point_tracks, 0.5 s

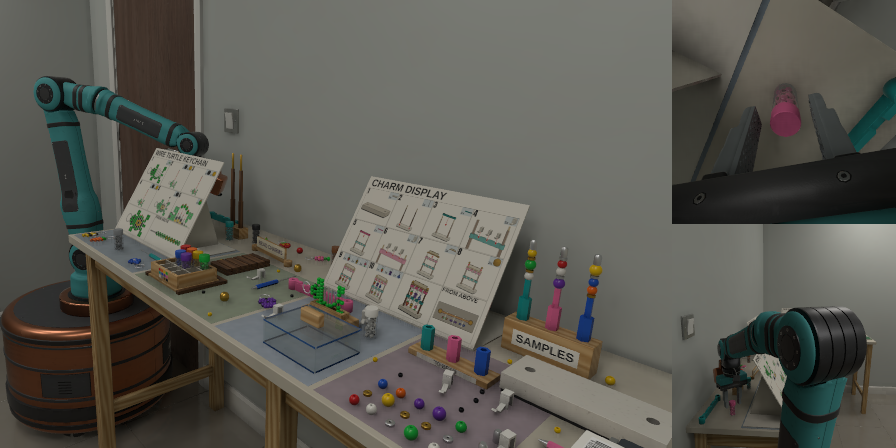R -498 -54 1738, -5 97 23, 8 -22 97, 44. Base. Camera 1233, 5 -97 -23
0: (192.6, 173.6, 1.711)
1: (189.7, 209.4, 1.707)
2: (196.3, 205.9, 1.769)
base: (0.000, 0.000, 0.000)

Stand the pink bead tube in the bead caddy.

0: (192.7, 173.7, 1.711)
1: (192.1, 208.3, 1.728)
2: (194.2, 207.2, 1.748)
